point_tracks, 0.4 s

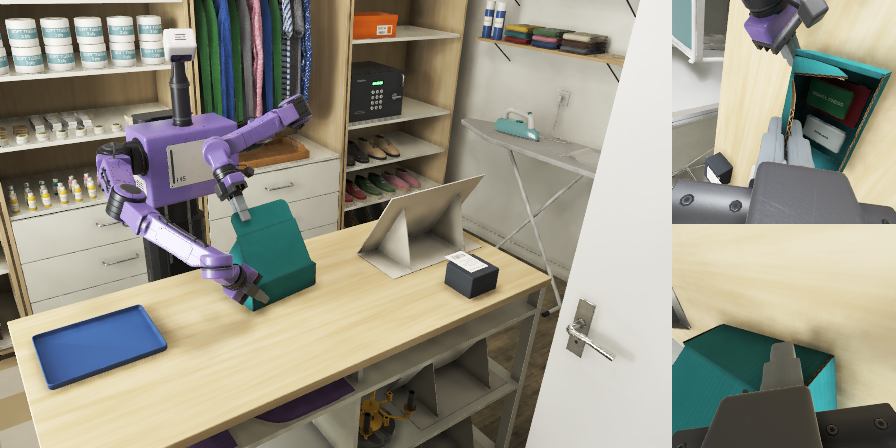R -206 207 1564, 45 48 75, -57 80 -17, 0. L -263 -18 1589, 39 92 -7, -55 30 78, 7. Base. Camera 923, 4 -90 -44
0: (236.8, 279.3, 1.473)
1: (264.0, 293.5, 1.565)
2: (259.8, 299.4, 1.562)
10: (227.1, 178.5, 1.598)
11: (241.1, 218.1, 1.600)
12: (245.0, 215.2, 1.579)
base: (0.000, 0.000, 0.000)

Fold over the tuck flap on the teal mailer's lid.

0: (236.9, 279.2, 1.474)
1: (264.4, 292.8, 1.566)
2: (259.4, 299.9, 1.562)
10: (219.8, 193.8, 1.657)
11: (240.3, 223.8, 1.614)
12: (242.0, 218.1, 1.599)
